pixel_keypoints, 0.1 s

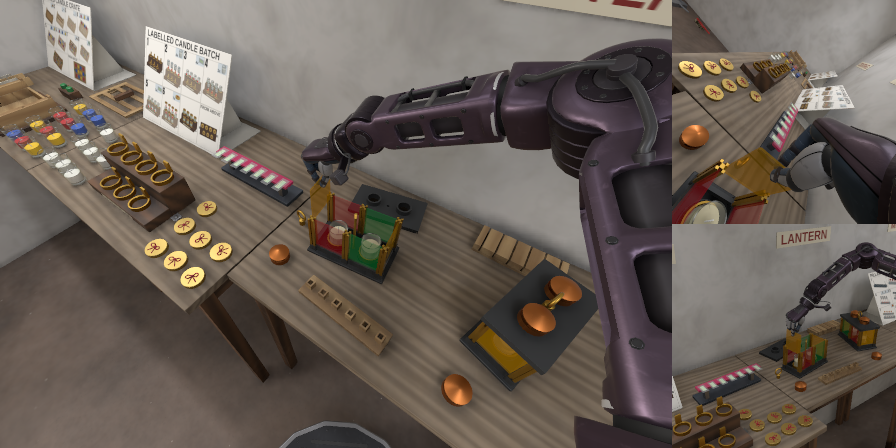R -33 -87 602, 1 53 85, -83 -47 30, 0, tips 12 33 105, 14 44 106, 6 38 54, -8 35 49, -18 34 44. Base. Head 4 50. Camera 590, 0 -64 -76

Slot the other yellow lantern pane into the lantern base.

R479372509t502509497i502491497m500500500r500500500l500500500 B500500500
